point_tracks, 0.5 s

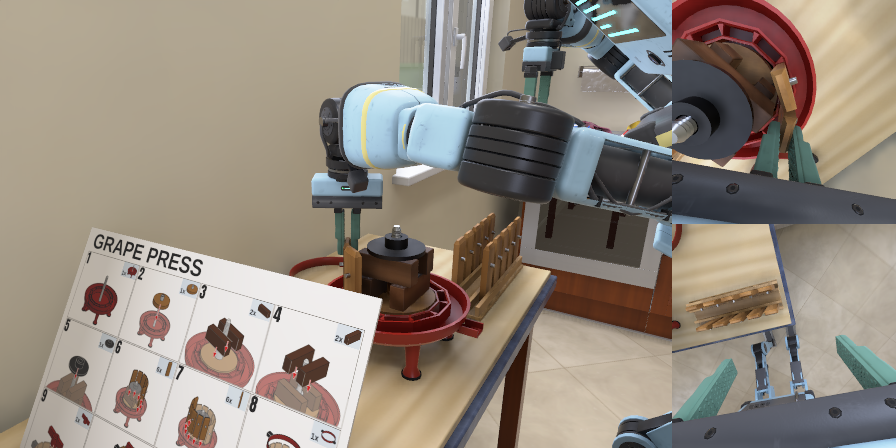R 435 -256 1056, 1 95 31, 57 -26 78, 110. L 20 38 811, 1 95 32, -100 -2 8, 11. Base. Camera 1264, -1 -95 -31
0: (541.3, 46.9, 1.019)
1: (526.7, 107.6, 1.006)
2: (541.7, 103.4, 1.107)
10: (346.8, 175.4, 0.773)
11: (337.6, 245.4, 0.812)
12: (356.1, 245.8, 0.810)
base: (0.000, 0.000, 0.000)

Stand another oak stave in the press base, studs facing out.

0: (541.0, 46.9, 1.019)
1: (526.5, 107.7, 1.006)
2: (541.4, 103.4, 1.107)
10: (346.6, 163.4, 0.768)
11: (333.2, 234.5, 0.808)
12: (360.8, 234.9, 0.804)
